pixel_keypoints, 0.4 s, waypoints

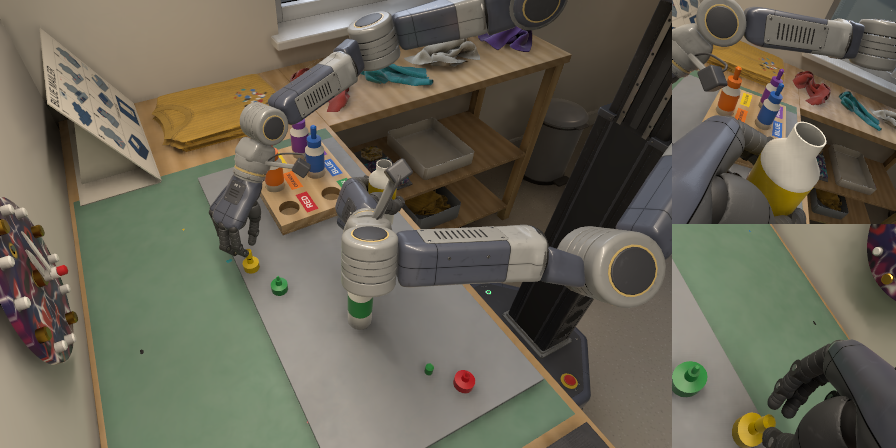R -175 40 880, 1 70 71, -55 60 -58, 14, tips 15 32 124, 23 61 125, 6 61 125, -10 40 66, -21 40 59. L 86 -47 744, 61 -11 79, 73 48 -49, 18, tips 14 -28 123, 23 -59 125, 7 -62 125, -10 -43 56, -22 -42 51. Base. Camera 731, -1 -70 -71

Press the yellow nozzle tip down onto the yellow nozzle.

R399462500414523497406536503t500505500i500494500m500496500r500500500l500500500 L508463500557461505545451495t501491498i500504499m499506497r500500500l501501501 B500500500
